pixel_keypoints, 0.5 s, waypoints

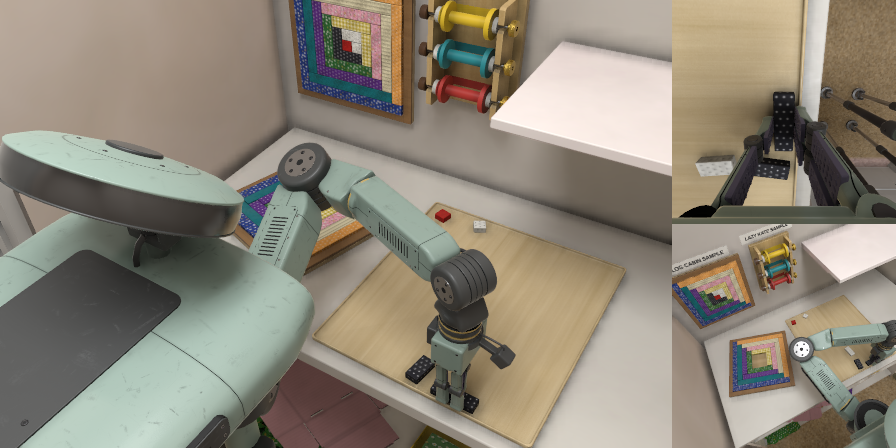R 193 267 1095, 7 77 63, -57 55 -61, 24. Base. Camera 939, -6 -77 -63

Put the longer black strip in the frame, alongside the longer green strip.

R615639493616705490607726496
